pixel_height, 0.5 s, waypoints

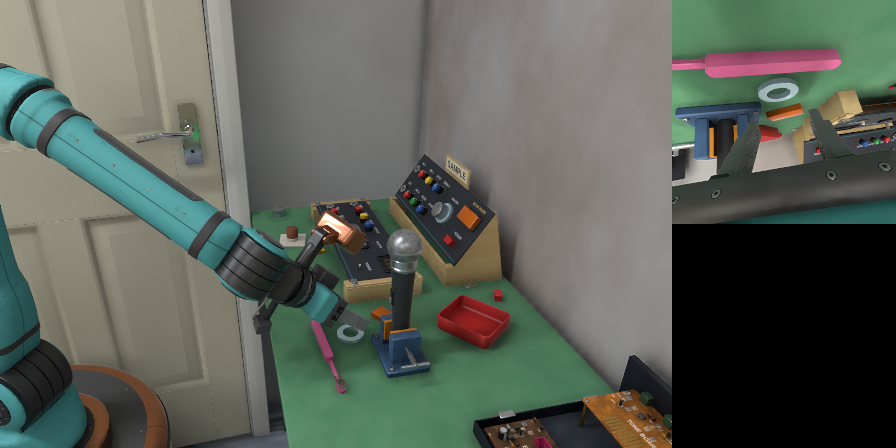R 18 523 727, 63 67 40, -54 0 84, 57. Camera 571, 0 44 90, 100 1 0

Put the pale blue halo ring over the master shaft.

R349326017
